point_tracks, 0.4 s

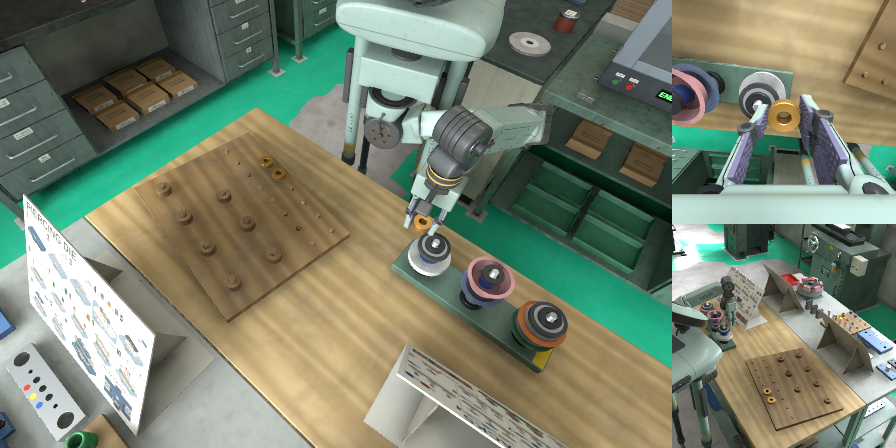R 186 -5 780, -6 56 82, -84 -47 27, 38. Base. Camera 835, 5 -57 -82
0: (437.9, 184.5, 0.681)
1: (434.1, 227.3, 0.772)
2: (409.5, 214.5, 0.787)
base: (0.000, 0.000, 0.000)

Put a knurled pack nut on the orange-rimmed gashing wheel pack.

0: (487.7, 210.5, 0.651)
1: (476.2, 248.0, 0.747)
2: (454.0, 242.2, 0.752)
